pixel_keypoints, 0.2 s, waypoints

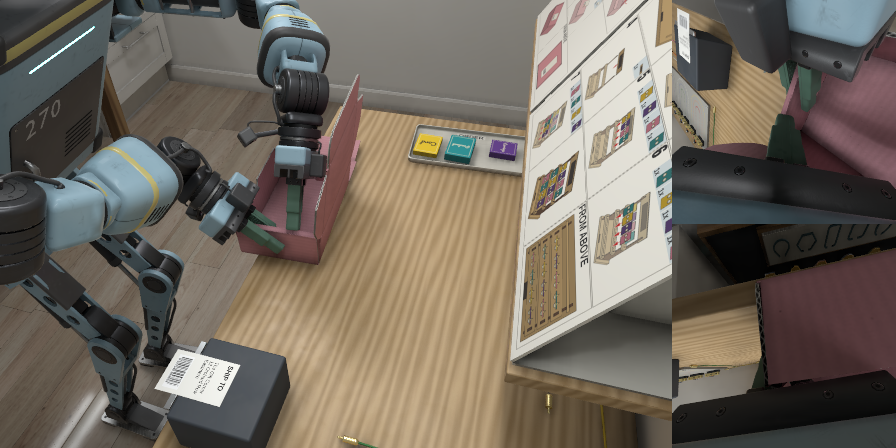R -97 29 910, 77 57 28, 24 -67 70, 12. L -69 -2 886, -8 99 10, 16 -9 98, 0. Base. Camera 682, -3 -73 -69

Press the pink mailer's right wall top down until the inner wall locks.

R383463500439534502444517498 L462397510459506513456507513 B500500500
